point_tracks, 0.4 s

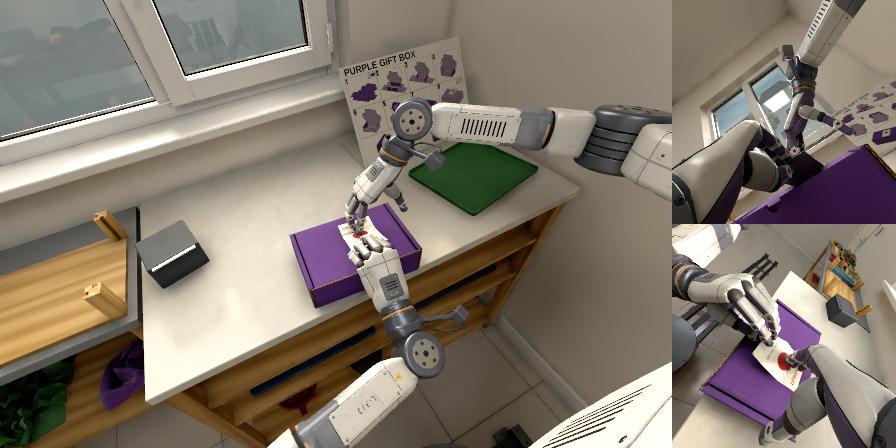R 98 -13 681, 24 66 71, -91 41 -7, 96, tips 15 -11 123, 21 104 125, 4 104 125, -13 106 122, -28 104 103. L 69 42 623, -30 -41 86, 19 86 48, 0, tips 15 -41 124, 21 -51 125, 5 -52 125, -12 -47 120, -27 -49 110. Base. Camera 1440, -9 -69 -72
0: (370.6, 176.0, 0.596)
1: (402.4, 206.6, 0.685)
2: (355.7, 228.1, 0.677)
3: (0.015, -0.011, 0.123)
4: (0.021, 0.104, 0.125)
5: (0.004, 0.104, 0.125)
6: (-0.013, 0.106, 0.122)
7: (-0.028, 0.104, 0.103)
10: (396.7, 277.0, 0.519)
11: (369.8, 247.7, 0.628)
12: (368.4, 239.6, 0.618)
13: (0.015, -0.041, 0.124)
14: (0.021, -0.051, 0.125)
15: (0.005, -0.052, 0.125)
16: (-0.012, -0.047, 0.120)
17: (-0.027, -0.049, 0.110)
base: (0.000, 0.000, 0.000)

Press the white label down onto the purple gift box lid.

0: (370.9, 180.1, 0.603)
1: (402.8, 209.6, 0.692)
2: (356.6, 231.2, 0.685)
3: (0.015, -0.011, 0.124)
4: (0.021, 0.105, 0.124)
5: (0.004, 0.106, 0.126)
6: (-0.013, 0.105, 0.121)
10: (396.8, 276.9, 0.519)
11: (369.9, 248.3, 0.628)
12: (368.3, 238.8, 0.617)
13: (0.015, -0.036, 0.124)
14: (0.021, -0.057, 0.125)
15: (0.005, -0.056, 0.125)
16: (-0.012, -0.052, 0.120)
17: (-0.027, -0.053, 0.110)
